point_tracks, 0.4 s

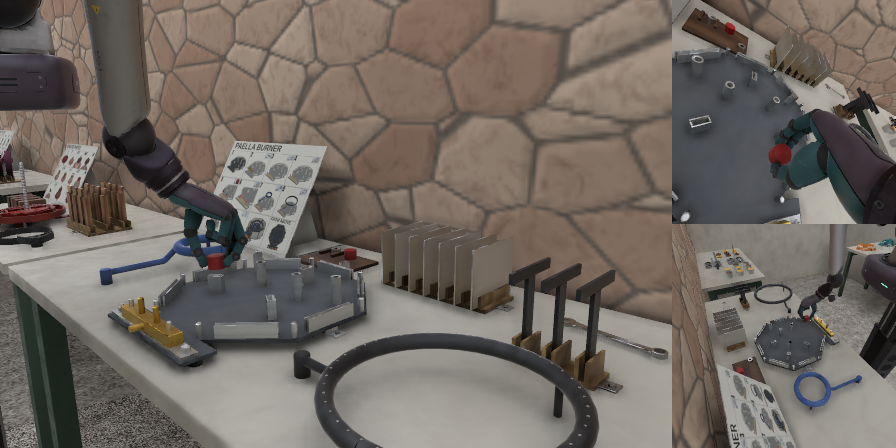R -202 57 902, 3 98 22, 96 -9 28, 23, tips 15 28 124, 24 66 126, 6 65 125, -10 43 56, -22 42 51. Base. Camera 1189, -2 -98 -22
0: (208.9, 186.3, 0.877)
1: (201.3, 258.7, 0.896)
2: (227.4, 255.9, 0.909)
3: (0.015, 0.028, 0.124)
4: (0.024, 0.066, 0.126)
5: (0.006, 0.065, 0.125)
6: (-0.010, 0.043, 0.056)
7: (-0.022, 0.042, 0.051)
base: (0.000, 0.000, 0.000)

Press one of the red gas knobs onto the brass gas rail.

0: (159.1, 215.6, 0.778)
1: (156.6, 296.0, 0.798)
2: (176.0, 292.7, 0.811)
3: (0.015, 0.033, 0.123)
4: (0.024, 0.062, 0.125)
5: (0.006, 0.064, 0.125)
6: (-0.010, 0.042, 0.058)
7: (-0.021, 0.041, 0.053)
